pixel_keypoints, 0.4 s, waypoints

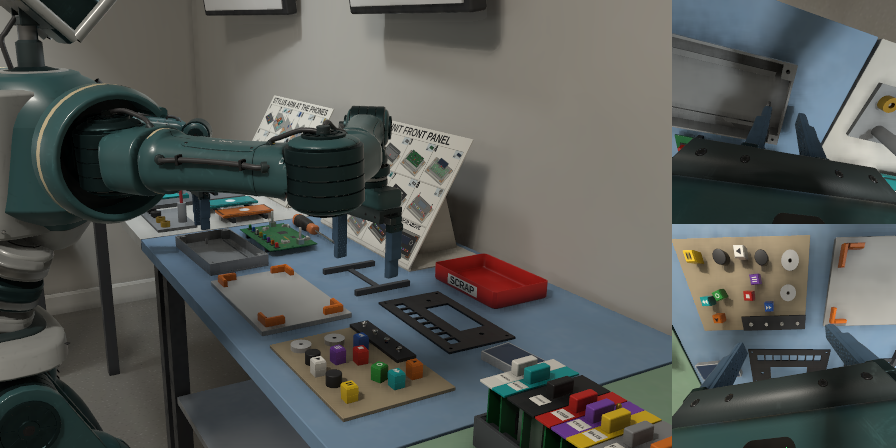R 45 56 1137, -1 96 28, -63 -22 74, 110. L -312 -4 1686, 0 96 27, -49 -24 84, 34. Base. Camera 507, 0 -96 -27

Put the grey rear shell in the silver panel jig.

R539457486567587485511554486 L363421500 B500500500
